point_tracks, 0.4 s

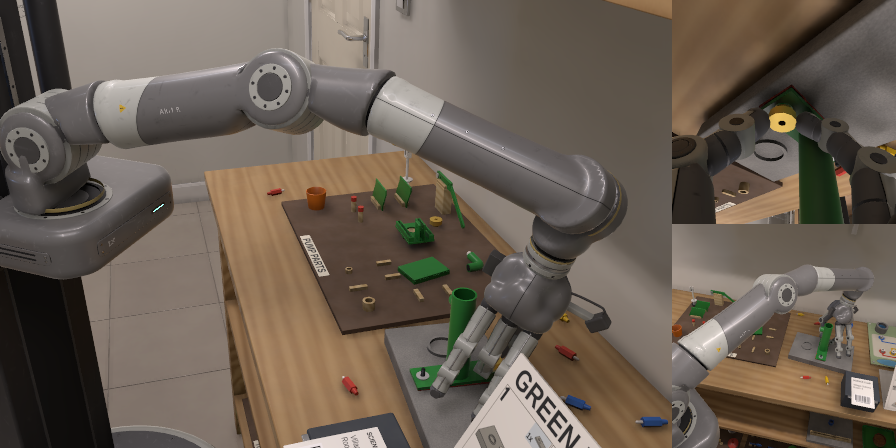R 220 183 981, -22 76 61, -56 41 -72, 21, tips 0 -24 175, 30 113 165, 0 20 177, -30 115 165. Camera 675, 0 -89 -46
0: (526.3, 293.9, 0.909)
1: (498.8, 346.7, 0.996)
2: (487.0, 362.7, 0.966)
3: (0.000, -0.024, 0.175)
4: (0.030, 0.113, 0.165)
5: (0.000, 0.020, 0.177)
6: (-0.030, 0.115, 0.165)

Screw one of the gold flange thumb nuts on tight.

0: (528.6, 284.0, 0.932)
1: (488.5, 345.1, 1.002)
2: (499.1, 364.7, 0.965)
4: (0.030, 0.116, 0.163)
5: (0.000, 0.021, 0.177)
6: (-0.030, 0.117, 0.163)
